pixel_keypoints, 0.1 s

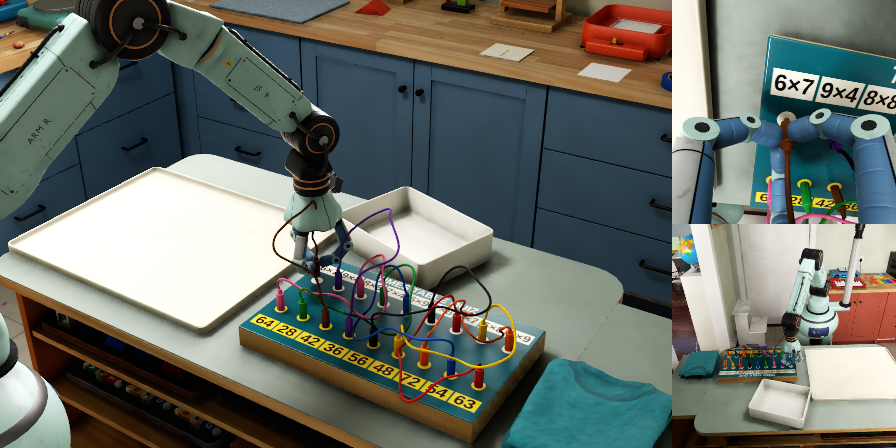R -34 73 1515, 3 87 49, 58 39 -72, 9, tips 0 -10 129, 13 5 130, -13 4 130. Base. Camera 1669, -2 -87 -49

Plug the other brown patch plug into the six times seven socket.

R476474501476563498483571503t500502499i491497494m510498494 B500500500
